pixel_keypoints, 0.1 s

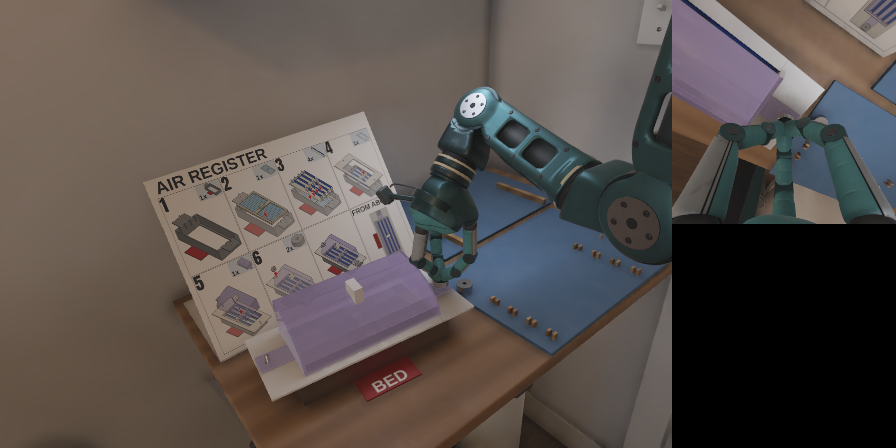R 164 76 730, 8 88 47, 85 -31 44, 0, tips 0 -7 148, 6 4 148, -5 3 149. Base. Camera 525, -12 -86 -49

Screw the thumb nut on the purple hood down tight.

R606475506597579507609574504t500493503i504502503m498501502 B500500500
